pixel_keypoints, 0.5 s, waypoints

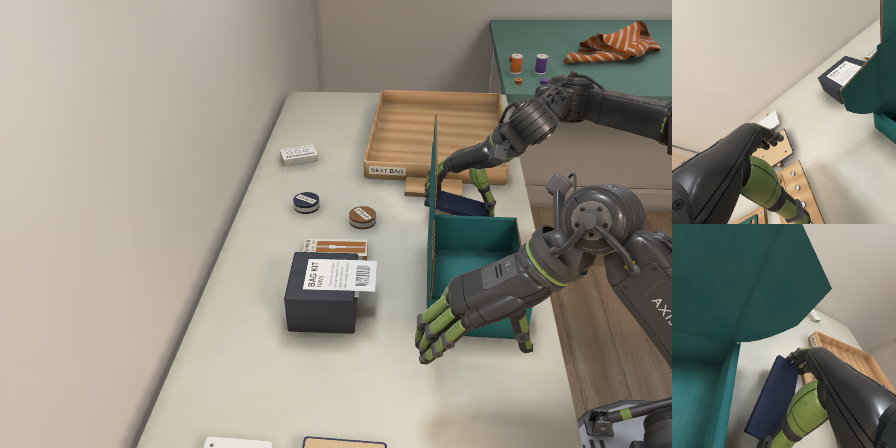R 236 -41 1237, -2 82 57, -83 -33 45, 96, tips 16 -18 120, 21 111 121, 4 111 123, -12 104 122, -28 106 100. L 167 141 767, 4 81 58, 100 2 -10, 96, tips 15 12 123, 21 -106 124, 4 -106 125, -13 -107 122, -28 -104 102. Base. Camera 748, -4 -81 -58

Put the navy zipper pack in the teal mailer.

R651341479674437488612420473t499508502i499490503m501491502r500500500l500500500 L647558500687677500589671500
